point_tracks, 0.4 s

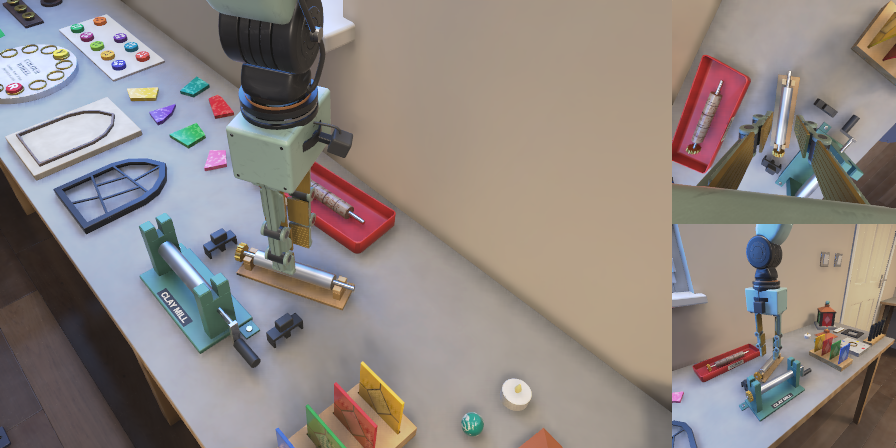R -64 31 835, 0 70 72, -39 66 -64, 45. Camera 702, 0 -70 -72
0: (285.5, 182.9, 0.749)
1: (300.4, 229.6, 0.856)
2: (281.0, 260.1, 0.815)

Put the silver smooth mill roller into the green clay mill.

0: (287.2, 191.7, 0.762)
1: (301.5, 236.7, 0.868)
2: (282.6, 267.0, 0.827)
